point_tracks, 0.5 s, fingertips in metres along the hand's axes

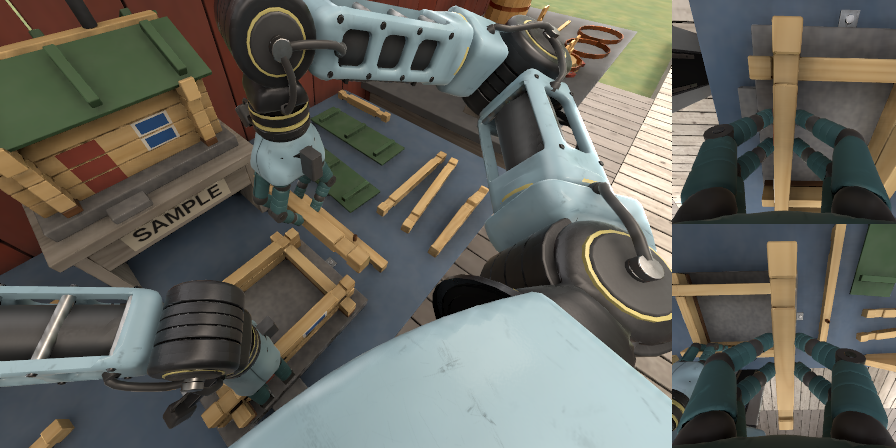R -56 -28 390, 0 58 82, 71 -58 41, 15, tips 19 -15 129, 19 16 129, -19 16 129, -19 -15 129. L -113 217 405, 1 57 82, -73 -56 40, 15, tips 18 16 129, 19 -15 130, -19 -16 130, -19 15 130. Base. Camera 1337, 0 -58 -81
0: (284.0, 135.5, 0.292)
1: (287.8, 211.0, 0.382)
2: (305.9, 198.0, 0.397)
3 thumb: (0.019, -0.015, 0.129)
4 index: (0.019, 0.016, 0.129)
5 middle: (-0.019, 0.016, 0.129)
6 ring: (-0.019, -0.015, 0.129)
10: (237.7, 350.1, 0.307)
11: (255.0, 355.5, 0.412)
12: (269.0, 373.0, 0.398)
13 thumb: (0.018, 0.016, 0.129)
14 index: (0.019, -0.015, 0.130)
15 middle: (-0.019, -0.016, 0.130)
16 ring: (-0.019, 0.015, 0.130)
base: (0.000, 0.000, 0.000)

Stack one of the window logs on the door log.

0: (283.9, 135.4, 0.291)
1: (291.7, 208.2, 0.385)
2: (302.3, 200.6, 0.393)
3 thumb: (0.019, 0.006, 0.119)
4 index: (0.019, -0.023, 0.102)
5 middle: (-0.019, -0.023, 0.102)
6 ring: (-0.019, 0.023, 0.101)
10: (239.9, 351.4, 0.313)
11: (259.1, 360.0, 0.415)
12: (267.1, 370.1, 0.407)
13 thumb: (0.018, -0.005, 0.119)
14 index: (0.019, 0.019, 0.107)
15 middle: (-0.019, 0.019, 0.106)
16 ring: (-0.019, -0.019, 0.107)
